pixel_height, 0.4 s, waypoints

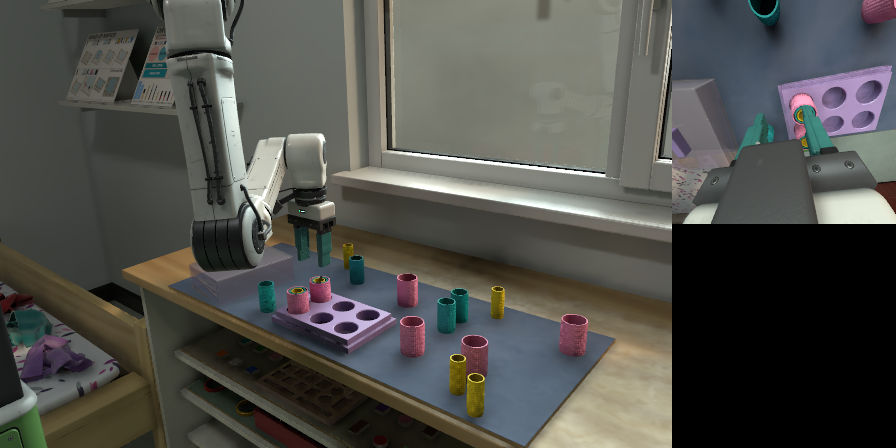R -69 435 1123, -1 100 0, 74 0 -68, 51. Base. Camera 549, -2 31 95, 100 5 0

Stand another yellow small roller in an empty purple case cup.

R341232113500500499489
